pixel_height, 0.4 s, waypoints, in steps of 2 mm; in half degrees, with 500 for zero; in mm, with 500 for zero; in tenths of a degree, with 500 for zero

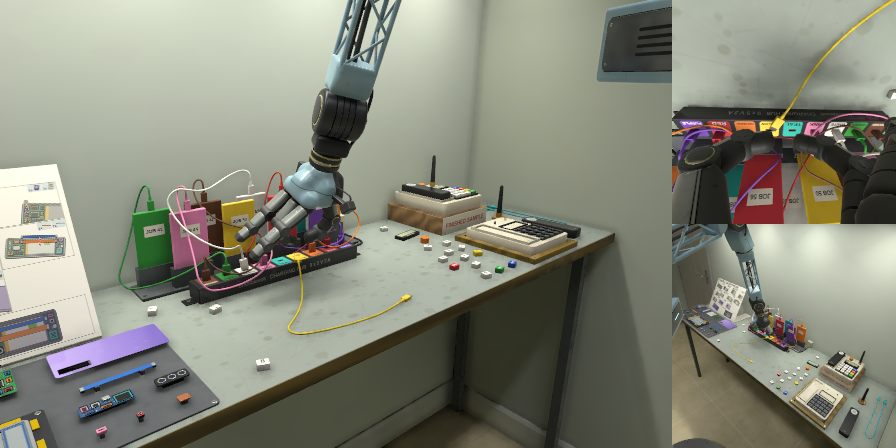R -74 327 957, -29 93 21, -75 -8 -65, 22, tips 0 -24 159, 30 125 157, 0 21 161, -30 123 159. Base. Camera 1231, 0 29 96, 100 0 0

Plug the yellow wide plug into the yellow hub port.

R299240452500500500490t500503505i500501500m500493502r500503497
